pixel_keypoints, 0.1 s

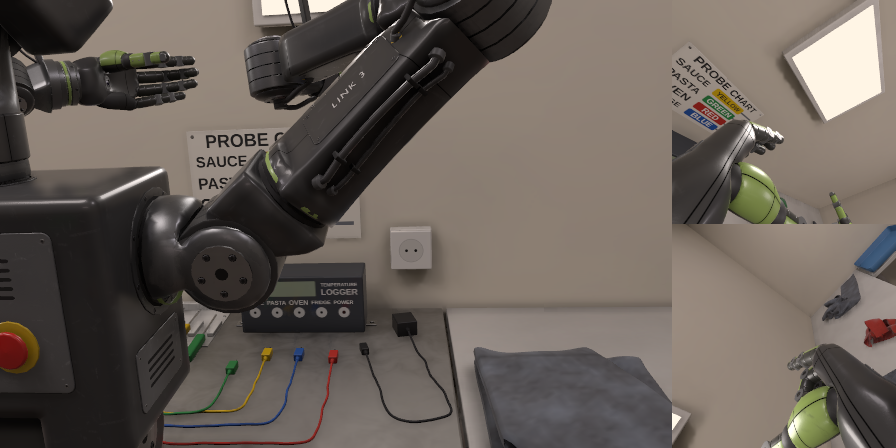R 95 -233 877, 35 -26 90, 94 12 -33, 72, tips 15 -12 123, 15 105 124, 6 43 75, -10 40 66, -21 39 60. L -227 -230 897, 99 -12 -9, -7 16 -98, 96, tips 15 12 123, 21 -106 124, 4 -106 125, -13 -107 122, -28 -104 102. Base. Camera 1325, -5 -97 -25

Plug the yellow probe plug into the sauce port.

R551254496548248495608257497t500500500i501500500m500501500r500500500l500500500 L259275500326251500352262500 B500500500
